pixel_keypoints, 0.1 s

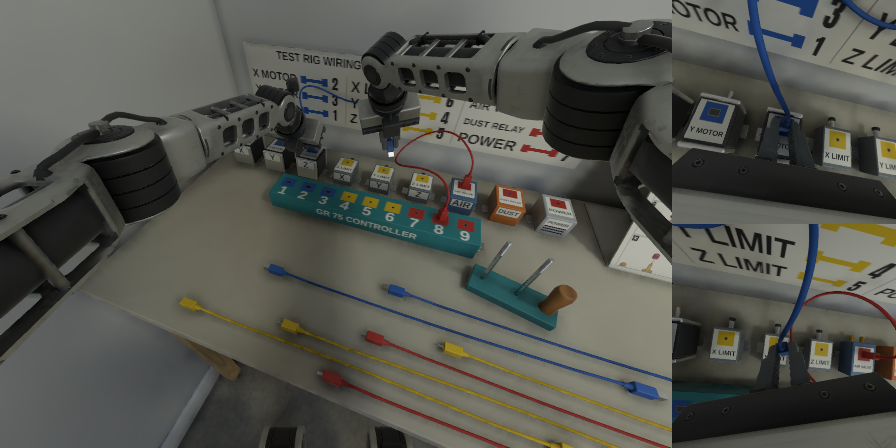R 122 -184 614, 21 33 92, 97 -14 -18, 14. L -63 -202 695, 23 5 97, 94 25 -24, 14. Base. Head 0 48. Camera 458, 0 -67 -74

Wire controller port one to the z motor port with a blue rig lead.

R551319501548379499557376503 L457354504479383506472380501
